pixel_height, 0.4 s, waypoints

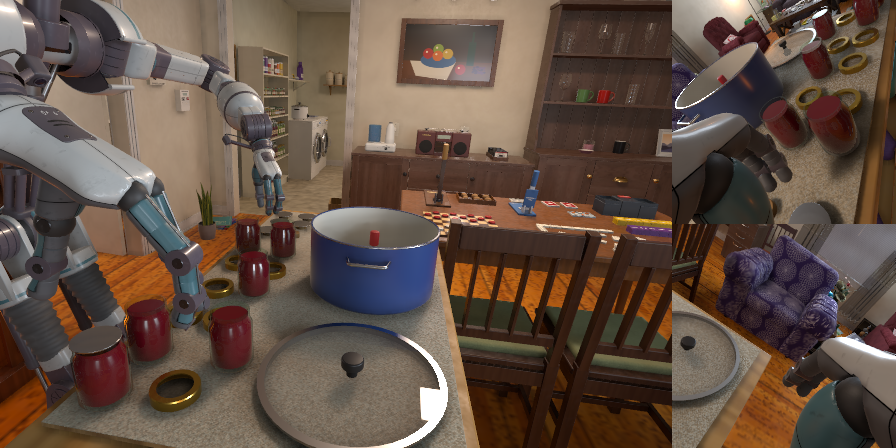R -191 177 318, 0 100 0, 99 0 -15, 119, tips 21 -14 152, 34 130 154, 9 130 155. L -199 339 1174, -1 100 0, -57 0 82, 60, tips 22 -18 153, 34 -98 155, 9 -99 154. Base. Camera 442, 1 32 95, 100 -4 0

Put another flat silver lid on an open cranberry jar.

R113291264t500500500i500500500m499500500 L266223041500500500501t500500500m500500500 B500500500
